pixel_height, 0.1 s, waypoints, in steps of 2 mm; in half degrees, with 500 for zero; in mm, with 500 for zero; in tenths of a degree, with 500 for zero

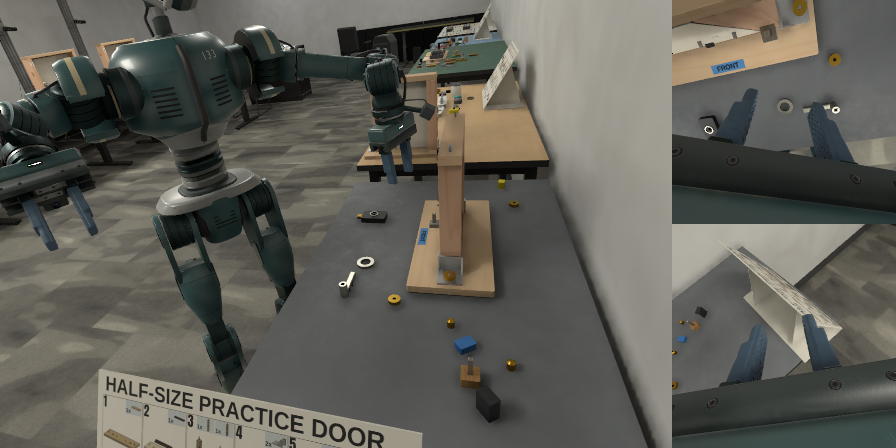R -387 212 460, 51 58 -63, -77 0 -63, 38. L 96 348 846, 11 99 1, -67 8 -74, 53. Base. Camera 1378, -7 48 88, 99 14 0

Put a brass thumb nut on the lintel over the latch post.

R069231583500499501500 L389218469492434505500 B499500500
